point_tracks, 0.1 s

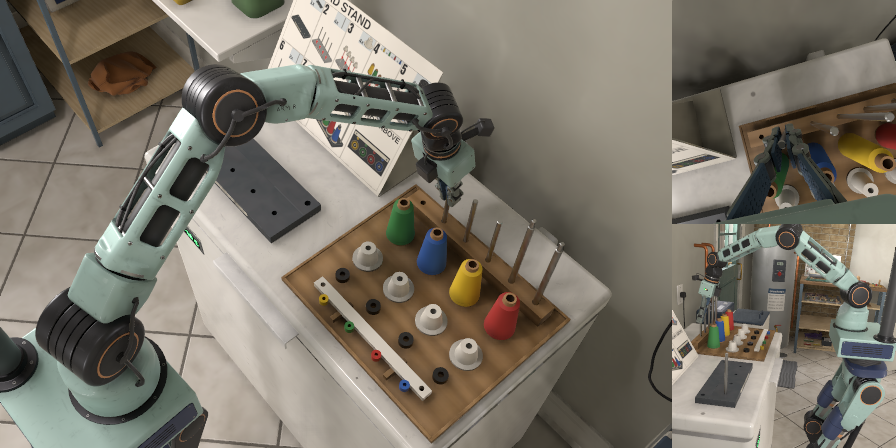R 216 -57 1362, 21 42 88, 63 63 -45, 8. Base. Camera 1209, -1 -58 -82
0: (444.0, 161.6, 1.256)
1: (443.6, 188.5, 1.369)
2: (454.1, 197.6, 1.356)
base: (0.000, 0.000, 0.000)

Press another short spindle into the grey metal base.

0: (445.5, 153.6, 1.239)
1: (446.4, 182.9, 1.350)
2: (454.0, 189.5, 1.340)
